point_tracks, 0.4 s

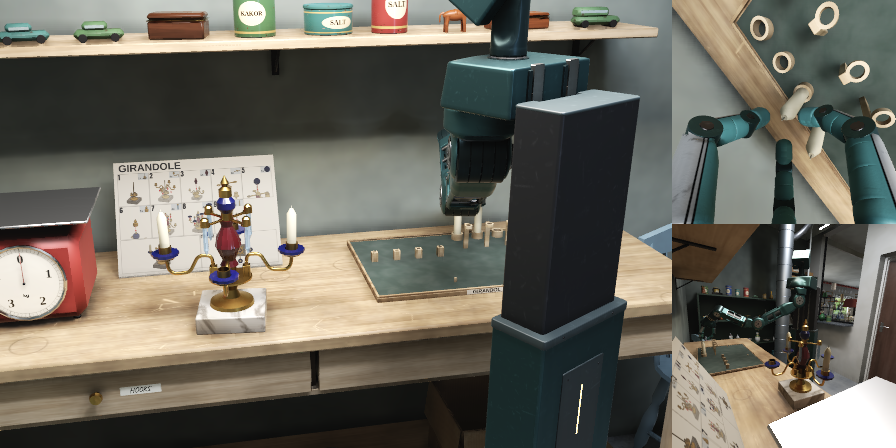R 397 -77 2042, 18 76 62, -81 47 -34, 33, tips 0 -25 152, 22 13 152, -22 12 152. Base. Camera 761, -1 -94 -34
0: (475.4, 160.1, 1.967)
1: (484.9, 190.8, 2.051)
2: (470.6, 199.6, 2.033)
3: (0.000, -0.025, 0.152)
4: (0.022, 0.013, 0.152)
5: (-0.022, 0.012, 0.152)
base: (0.000, 0.000, 0.000)

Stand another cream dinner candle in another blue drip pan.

0: (475.2, 161.1, 1.969)
1: (484.8, 191.7, 2.053)
2: (470.5, 200.6, 2.035)
3: (0.000, -0.024, 0.152)
4: (0.021, 0.012, 0.152)
5: (-0.021, 0.012, 0.152)
